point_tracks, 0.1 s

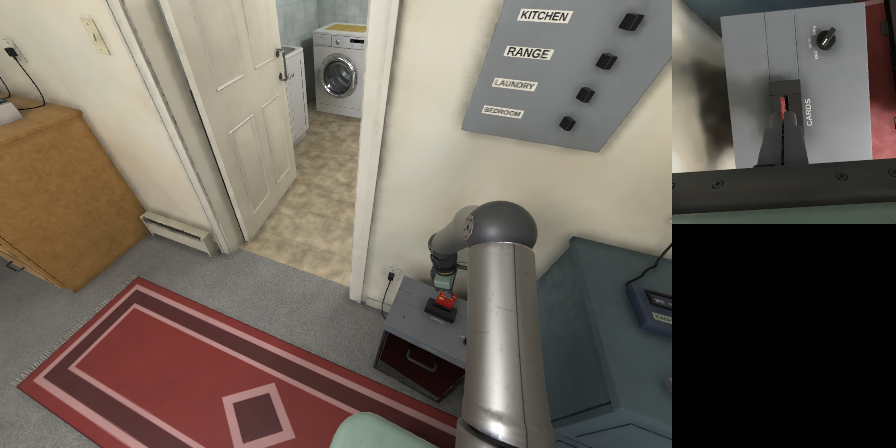R 381 235 906, 32 78 54, -47 62 -62, 0. Base. Head 25 45. Camera 1423, 0 -71 -71
0: (444.6, 268.3, 0.842)
1: (448.9, 290.6, 0.913)
2: (447.6, 295.2, 0.900)
base: (0.000, 0.000, 0.000)
head: (0.436, 0.787)

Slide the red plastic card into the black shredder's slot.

0: (444.2, 270.7, 0.850)
1: (448.5, 292.7, 0.921)
2: (447.2, 297.4, 0.908)
